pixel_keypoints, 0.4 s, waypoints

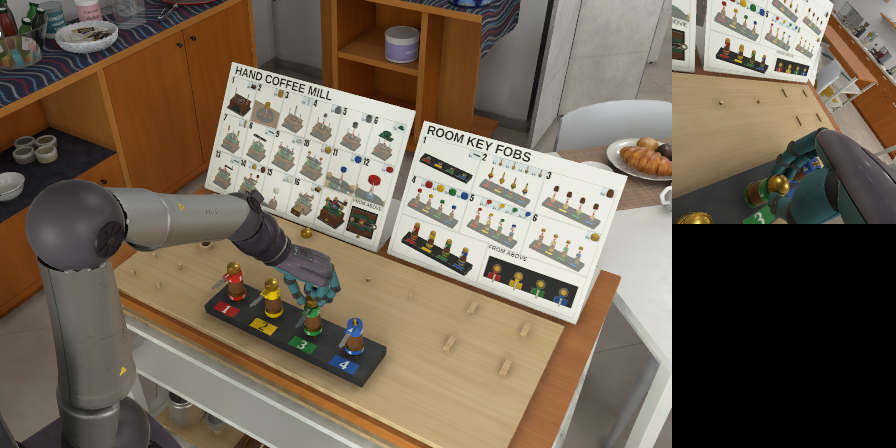R -45 132 1194, 0 79 62, 99 -8 10, 18, tips 15 30 124, 25 62 126, 7 63 125, -10 43 56, -22 42 51. Base. Camera 1783, -1 -79 -61

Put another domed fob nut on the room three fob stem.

R473533502471603508479614493t501518495i497490497m499489496r500500500l500500500 B500500500
